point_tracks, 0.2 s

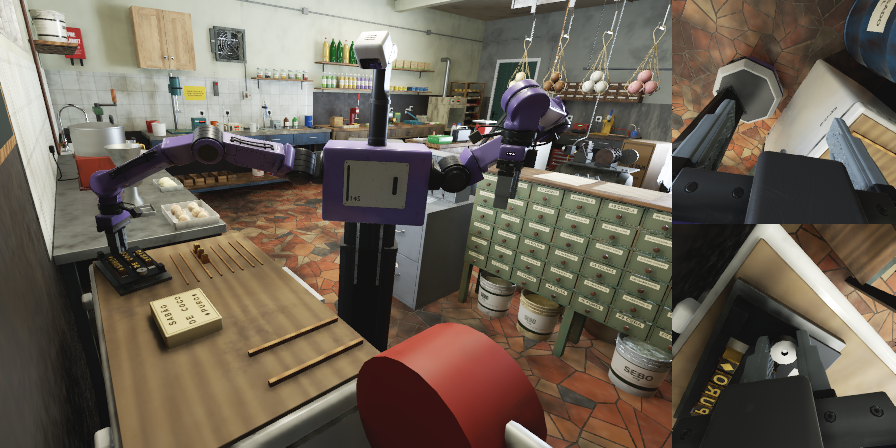R -696 78 1140, -4 93 35, 2 -35 94, 26. L 392 -60 823, -3 94 35, -57 27 -78, 94. Base. Camera 562, 3 -93 -36
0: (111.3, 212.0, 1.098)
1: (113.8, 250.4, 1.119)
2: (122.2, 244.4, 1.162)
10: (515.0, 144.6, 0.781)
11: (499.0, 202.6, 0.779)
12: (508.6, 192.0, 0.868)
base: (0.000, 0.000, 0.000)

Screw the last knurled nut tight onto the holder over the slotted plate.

0: (111.1, 211.8, 1.097)
1: (114.7, 248.2, 1.131)
2: (121.4, 246.3, 1.147)
10: (515.5, 144.7, 0.781)
11: (499.4, 202.7, 0.779)
12: (508.9, 192.2, 0.868)
